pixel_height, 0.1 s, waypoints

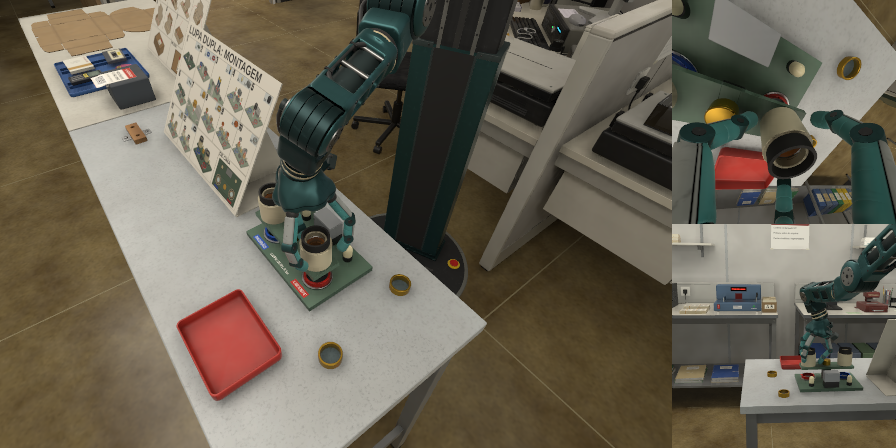R -28 489 407, 15 96 -24, 53 -28 -80, 71, tips 0 -43 152, 38 22 152, -38 22 152. Base. Camera 588, 1 73 69, 100 -1 0

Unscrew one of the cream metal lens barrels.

R316246099500603500501t500499501i500501500m500501500 B499500500
